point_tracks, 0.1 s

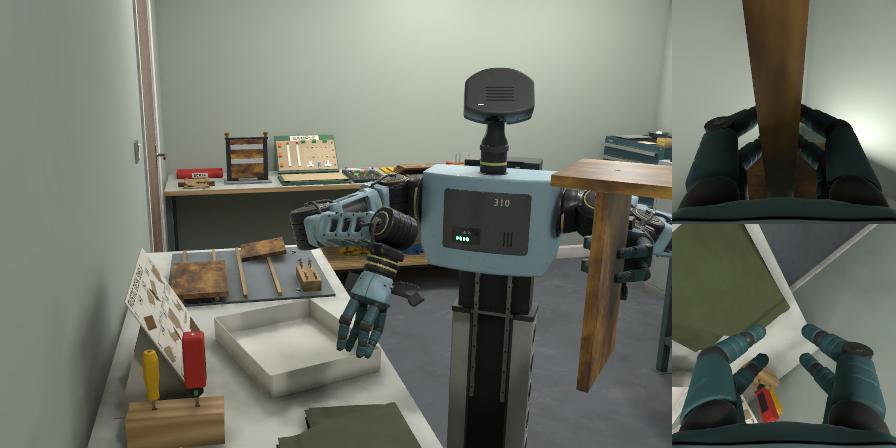R 35 217 1183, -31 94 -11, -28 -20 -94, 36, tips 19 -26 131, 19 26 131, -19 26 131, -19 -26 131. L 410 60 987, -54 20 -82, 84 13 -52, 8, tips 19 9 130, 19 -16 130, -19 -16 130, -19 9 130. Base. Camera 759, 0 -97 -24
0: (375.3, 280.9, 1.196)
1: (358.5, 345.9, 1.209)
2: (350.4, 345.0, 1.156)
3: (0.019, -0.026, 0.131)
4: (0.019, 0.026, 0.131)
5: (-0.019, 0.026, 0.131)
6: (-0.019, -0.026, 0.131)
10: (626.7, 244.8, 1.085)
11: (622.3, 265.0, 0.980)
12: (601.9, 261.9, 0.995)
13: (0.019, 0.009, 0.130)
14: (0.019, -0.016, 0.130)
15: (-0.019, -0.016, 0.130)
16: (-0.019, 0.009, 0.130)
base: (0.000, 0.000, 0.000)

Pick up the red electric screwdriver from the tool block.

0: (375.6, 281.1, 1.195)
1: (358.7, 346.1, 1.209)
2: (350.6, 345.2, 1.156)
10: (627.1, 244.7, 1.084)
11: (619.8, 264.0, 0.981)
12: (605.4, 261.9, 0.991)
13: (0.018, -0.021, 0.111)
14: (0.019, 0.031, 0.089)
15: (-0.019, 0.030, 0.092)
16: (-0.019, -0.035, 0.086)
